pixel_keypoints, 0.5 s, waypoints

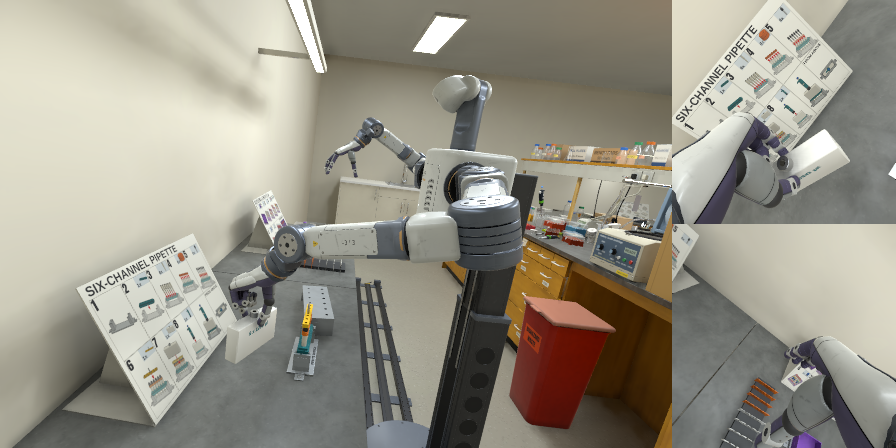R 24 -211 1424, -12 97 22, -99 -11 -4, 96, tips 15 -12 123, 21 106 124, 4 106 125, -13 107 122, -28 104 102. L -179 200 743, -12 97 22, 89 20 -41, 14, tips 15 -26 124, 15 -65 125, 7 -44 64, -10 -41 57, -21 -40 52. Base. Camera 565, 12 -97 -22

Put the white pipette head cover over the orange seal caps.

R508379500 L452511580452586584443583571t501486496i502514496m500499499r500499499l500498499 B500500500
